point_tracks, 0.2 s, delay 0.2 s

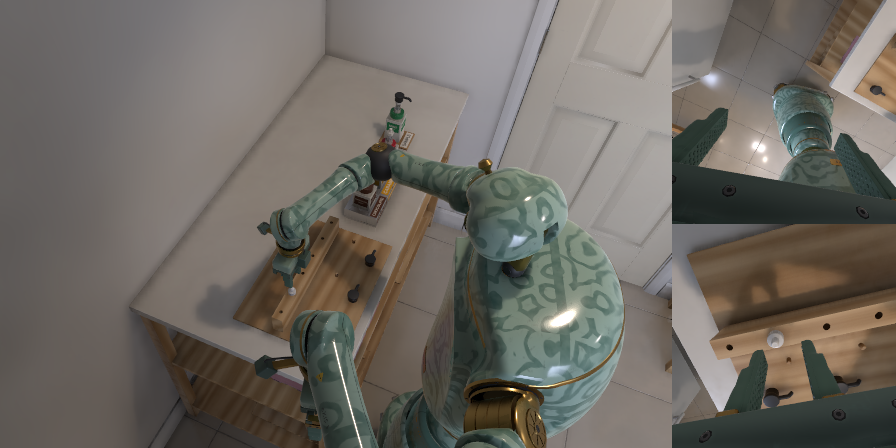R -110 133 1389, -3 63 77, 39 -70 59, 36. L -24 289 904, -3 63 77, 15 -76 63, 110. Base. Camera 1292, 3 -63 -77
0: (290.0, 246.9, 1.296)
1: (286.9, 283.7, 1.372)
2: (296.6, 266.8, 1.406)
10: (321.2, 366.0, 0.812)
11: (326.8, 360.8, 0.945)
12: (313.8, 436.6, 0.864)
base: (0.000, 0.000, 0.000)

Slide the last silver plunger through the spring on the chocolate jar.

0: (288.6, 254.1, 1.302)
1: (285.3, 290.4, 1.377)
2: (295.0, 273.5, 1.411)
10: (321.4, 365.8, 0.812)
11: (327.0, 360.6, 0.945)
12: (314.0, 436.3, 0.864)
